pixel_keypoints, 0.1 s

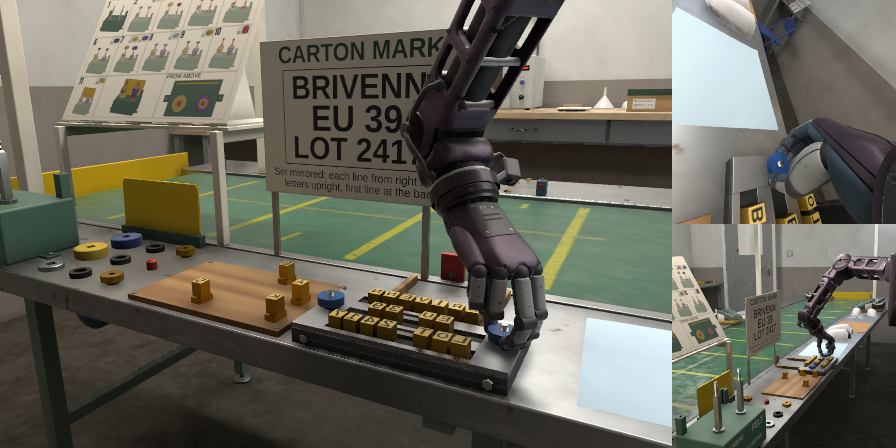R 153 97 490, 1 97 24, 33 22 -92, 20, tips 12 24 104, 20 58 105, 4 56 105, -9 34 52, -17 33 47. Base. Camera 242, -1 -97 -24

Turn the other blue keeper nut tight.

R674466499657649486673666513t504526489i498487496m500487495r500500499l500500498 B500500500
